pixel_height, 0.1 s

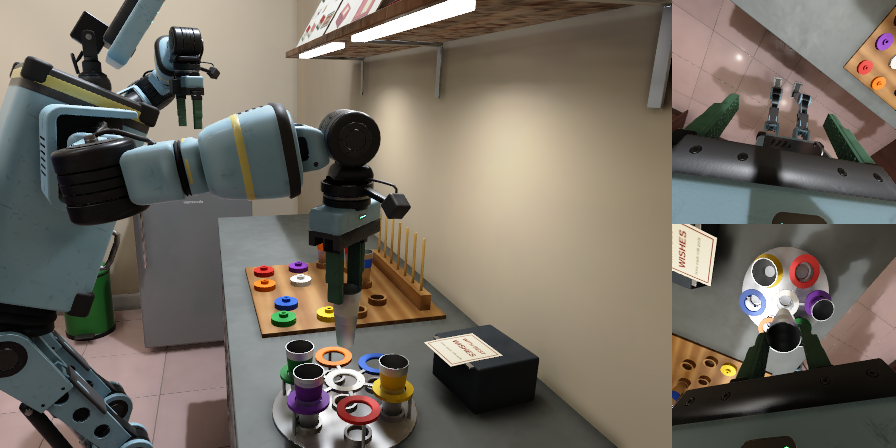R 17 267 660, 0 100 0, -53 1 -85, 40. L -391 92 1392, 0 100 0, 57 0 -82, 110. Base. Camera 456, 0 26 97, 100 -1 0

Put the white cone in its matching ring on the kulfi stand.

R345288190499501500490 L189122364 B500500500
